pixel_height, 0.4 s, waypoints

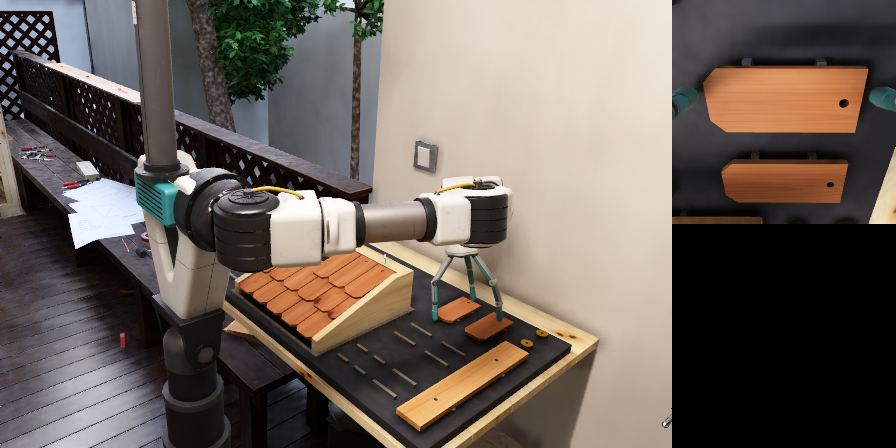R 349 709 1160, 17 97 -20, 97 -13 19, 160, tips 0 -87 199, 75 43 200, -75 43 199. Base. Camera 764, 1 39 92, 100 -3 0

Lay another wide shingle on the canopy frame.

R468310053500500500498t500505500i496498500m500499500 B500500500
